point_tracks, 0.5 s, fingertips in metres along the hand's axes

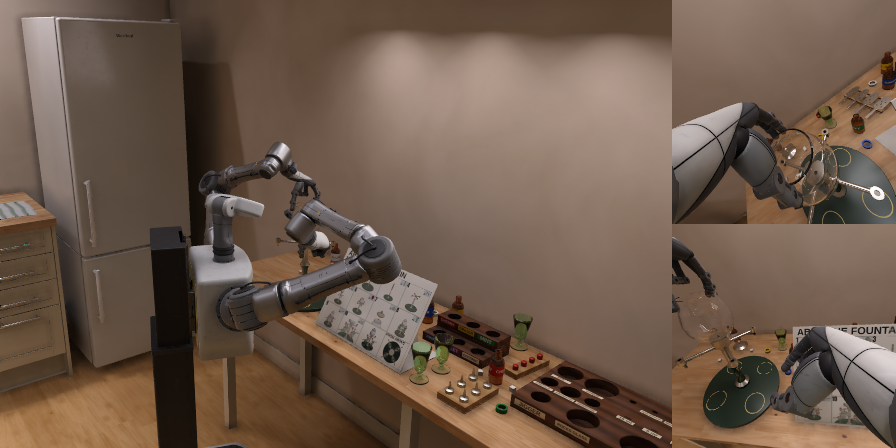R -94 101 2011, -34 56 75, 87 -12 48, 22, tips 14 24 134, 16 78 135, 7 47 79, -11 43 71. L -119 -70 2233, -3 96 29, -78 16 -60, 92, tips 10 3 134, 26 -105 135, 7 -105 136, -11 -43 71. Base. Camera 1782, 3 -95 -30
0: (319.0, 233.2, 1.920)
1: (302.5, 253.2, 2.001)
2: (313.3, 251.4, 2.021)
3 thumb: (0.014, 0.024, 0.134)
4 index: (0.016, 0.078, 0.135)
5 middle: (0.007, 0.047, 0.079)
6 ring: (-0.011, 0.043, 0.071)
10: (304.4, 174.0, 2.199)
11: (291.9, 206.8, 2.200)
12: (315.8, 202.7, 2.267)
13 thumb: (0.010, 0.003, 0.134)
14 index: (0.026, -0.105, 0.135)
15 middle: (0.007, -0.105, 0.136)
16 ring: (-0.011, -0.043, 0.071)
base: (0.000, 0.000, 0.000)

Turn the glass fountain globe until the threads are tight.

0: (314.9, 229.6, 2.020)
1: (299.7, 246.0, 2.108)
2: (310.3, 244.6, 2.126)
4 index: (0.016, 0.077, 0.135)
5 middle: (0.007, 0.047, 0.080)
10: (304.6, 174.0, 2.198)
11: (302.0, 208.4, 2.181)
12: (306.4, 201.1, 2.285)
13 thumb: (0.010, 0.001, 0.134)
14 index: (0.026, -0.102, 0.135)
15 middle: (0.007, -0.103, 0.136)
